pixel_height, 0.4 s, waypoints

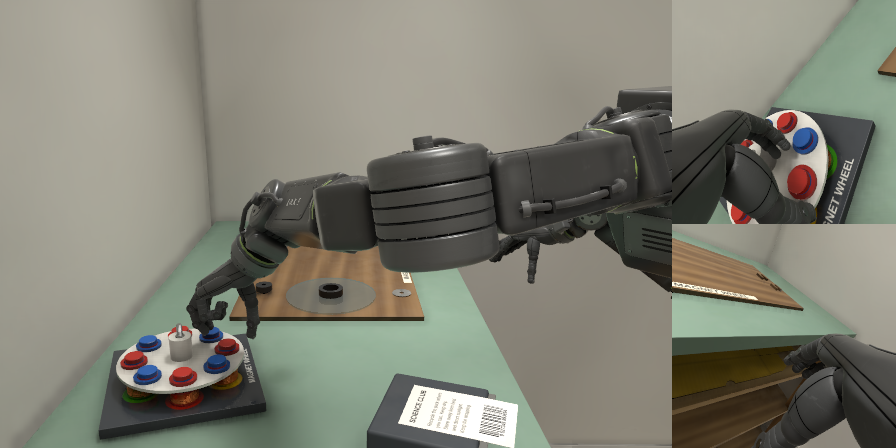R 370 417 1116, -35 93 -3, -58 -20 79, 81, tips 13 -10 103, 18 89 104, 3 90 105, -11 90 102, -24 88 86. L -154 354 715, 1 100 2, 96 0 -28, 54, tips 13 -6 104, 20 -73 105, 5 -72 105, -8 -34 55, -18 -33 50. Base. Camera 430, 0 27 96, 100 1 0

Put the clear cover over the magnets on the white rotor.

R511267013 L290280087499544501500t500500500i500500500m500500500r500500500l500500500 B500500500
